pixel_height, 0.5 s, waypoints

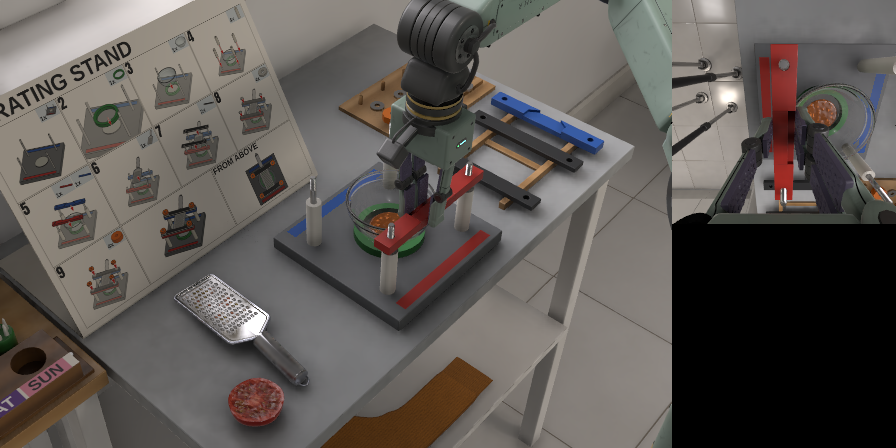R 113 762 847, 0 100 1, -74 0 67, 23. Base. Camera 882, 0 68 73, 100 0 0

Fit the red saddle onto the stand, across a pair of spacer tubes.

R423210111500500500477 B500501500
